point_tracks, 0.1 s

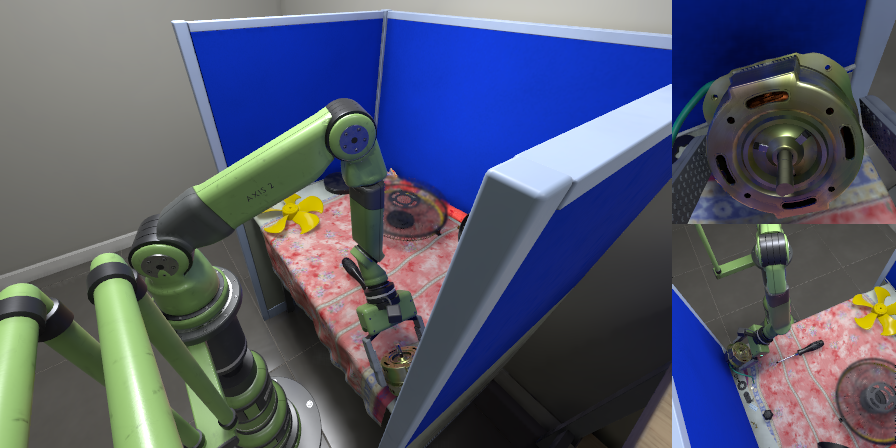R 138 285 570, 31 95 -6, -91 28 -32, 104. Camera 645, 0 -76 -65
0: (384.5, 306.9, 0.577)
1: (428.2, 351.5, 0.590)
2: (377.3, 378.5, 0.550)

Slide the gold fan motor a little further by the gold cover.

0: (386.0, 311.2, 0.577)
1: (429.8, 355.7, 0.590)
2: (379.0, 383.1, 0.550)
